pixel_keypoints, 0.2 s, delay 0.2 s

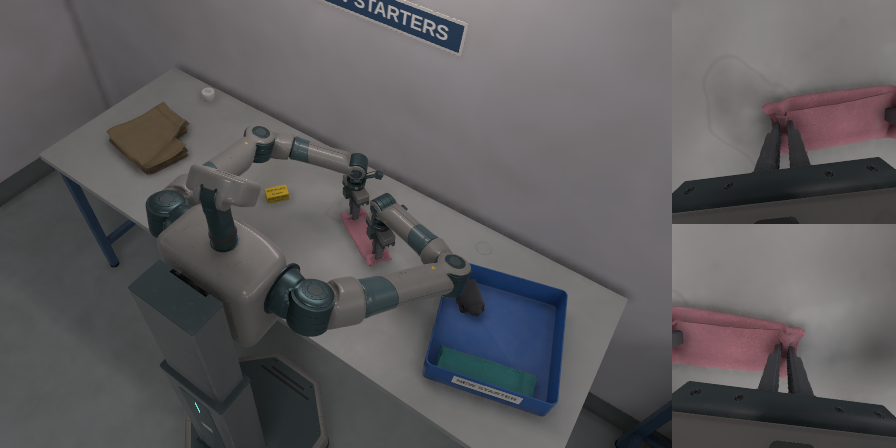R 146 106 1897, -2 63 78, 40 72 -57, 12. L 69 -35 2008, -1 62 78, 40 72 -56, 12. Base. Camera 1565, 2 -63 -78

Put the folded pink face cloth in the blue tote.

R543512500538539498541546502 L518453500518488501516482498 B500500500
